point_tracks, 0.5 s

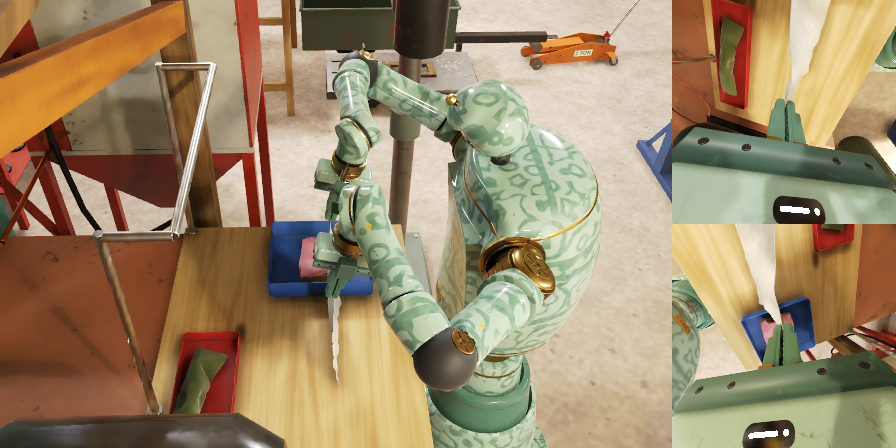R -10 -23 1409, -25 72 64, -97 -18 -17, 2. L -6 124 1247, -24 72 65, 97 17 17, 2. Base. Camera 1235, 0 -75 -66
0: (345.4, 168.2, 1.332)
1: (335.5, 213.2, 1.411)
2: (325.5, 211.3, 1.407)
10: (348.2, 244.0, 1.169)
11: (337.5, 290.0, 1.248)
12: (326.2, 288.1, 1.245)
base: (0.000, 0.000, 0.000)

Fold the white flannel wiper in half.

0: (330.3, 176.9, 1.347)
1: (319.8, 220.8, 1.425)
2: (310.8, 218.9, 1.421)
10: (331.0, 252.9, 1.183)
11: (319.4, 297.6, 1.262)
12: (309.2, 295.8, 1.259)
